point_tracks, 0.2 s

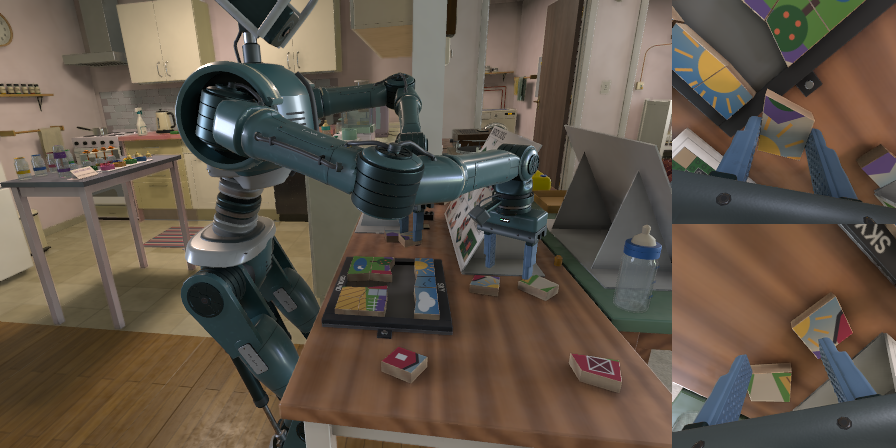R 337 83 761, 11 92 38, -65 -22 72, 64. L 182 22 947, 5 95 32, -44 -27 86, 42. Base. Camera 405, -5 -95 -32
0: (510.7, 208.2, 0.716)
1: (528.9, 271.9, 0.731)
2: (487.2, 259.2, 0.792)
10: (410.2, 183.8, 0.909)
11: (402.1, 228.3, 0.974)
12: (417.5, 235.7, 0.920)
base: (0.000, 0.000, 0.000)

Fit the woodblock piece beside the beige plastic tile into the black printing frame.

0: (531.6, 208.3, 0.727)
1: (550.0, 271.3, 0.740)
2: (509.4, 257.9, 0.805)
10: (406.8, 189.4, 0.875)
11: (403.2, 234.7, 0.942)
12: (409.8, 243.7, 0.886)
